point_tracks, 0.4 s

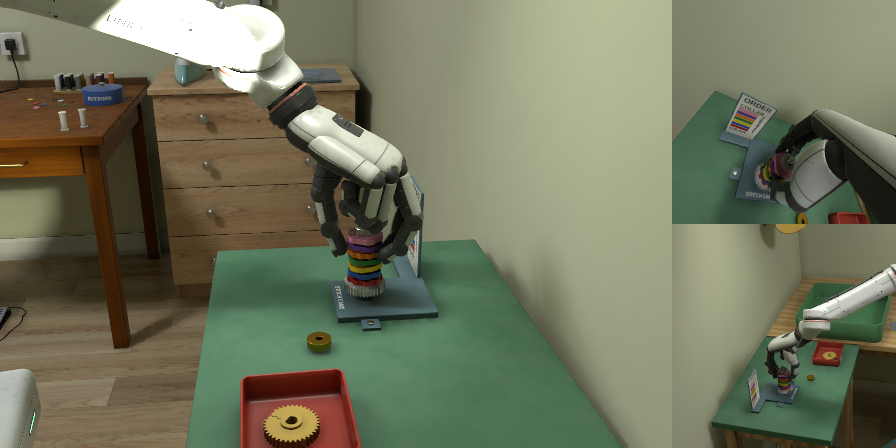R 38 26 876, 4 92 38, 98 5 -21, 43, tips 21 33 177, 34 97 178, 9 97 178, -14 59 80, -31 59 72. Base. Camera 454, -1 -92 -39
0: (362.0, 155.6, 0.830)
1: (340.6, 241.2, 0.882)
2: (387.3, 243.9, 0.869)
3: (0.021, 0.033, 0.177)
4: (0.034, 0.097, 0.178)
5: (0.009, 0.097, 0.178)
6: (-0.014, 0.059, 0.080)
7: (-0.031, 0.059, 0.072)
base: (0.000, 0.000, 0.000)

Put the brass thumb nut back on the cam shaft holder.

0: (361.9, 155.3, 0.830)
1: (335.4, 240.7, 0.884)
2: (392.6, 243.9, 0.867)
3: (0.021, 0.027, 0.177)
4: (0.034, 0.105, 0.178)
5: (0.009, 0.105, 0.178)
6: (-0.014, 0.058, 0.085)
7: (-0.031, 0.057, 0.077)
